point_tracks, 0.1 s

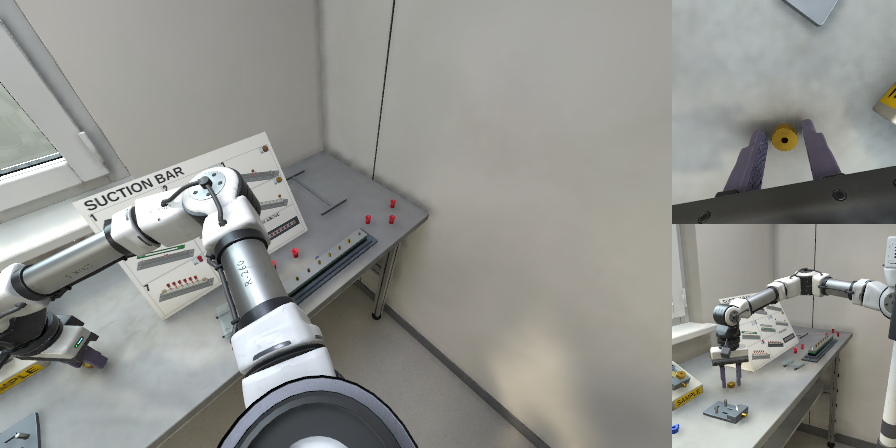R -499 277 539, 0 70 72, -100 -3 3, 36. Base. Head -9 46. Camera 598, 0 -70 -72
0: (40.4, 336.7, 0.453)
1: (100.9, 360.8, 0.538)
2: (74.0, 359.6, 0.540)
base: (0.000, 0.000, 0.000)
head: (-0.159, 0.799)

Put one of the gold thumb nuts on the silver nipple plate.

0: (30.8, 331.8, 0.438)
1: (95.7, 357.5, 0.523)
2: (65.7, 356.1, 0.525)
